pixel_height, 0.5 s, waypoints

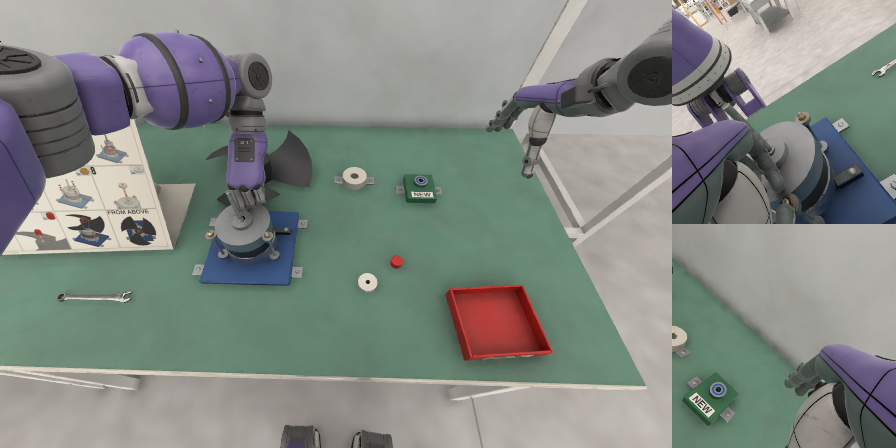R 301 327 391, 0 100 0, -15 0 99, 96, tips 15 -12 123, 21 106 124, 4 106 125, -13 107 122. L -174 445 373, -4 100 5, -1 -5 100, 5, tips 18 -32 107, 18 -61 108, 6 -43 74, -10 -40 66. Base. Head 4 55. Camera 536, 0 82 57, 100 0 0

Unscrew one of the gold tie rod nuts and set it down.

R509146209t500500500i500500500m500500500r500500500 L248198090500554502501t500500500i500500500m500500500r500500500
